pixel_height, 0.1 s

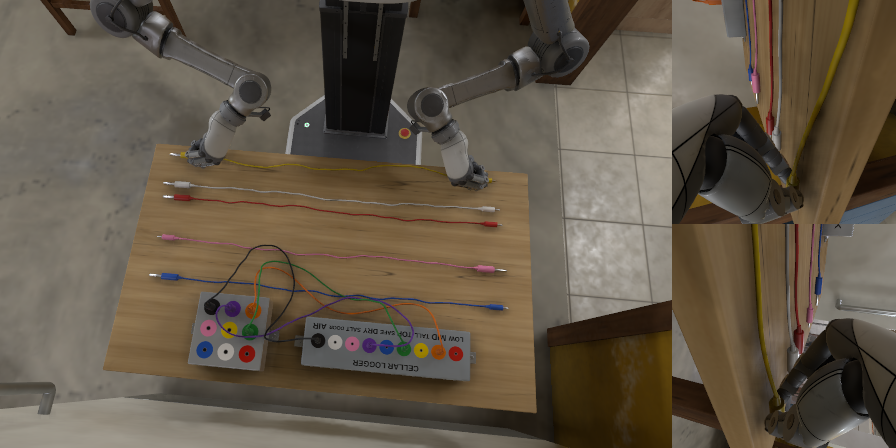R -360 1028 518, -82 57 6, -8 0 -100, 1, tips 16 38 134, 18 63 136, 7 47 76, -11 44 67. L 346 1029 449, 82 57 -8, 10 0 100, 0, tips 16 -38 135, 17 -60 136, 7 -47 76, -11 -44 68. Base. Camera 1045, -1 95 31, 100 1 0

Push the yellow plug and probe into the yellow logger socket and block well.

R192153040499501494499t501511497i501489496m500500498r500500497 L480178039500499507500t501488496i502511496m500500497r500500498 B500500500
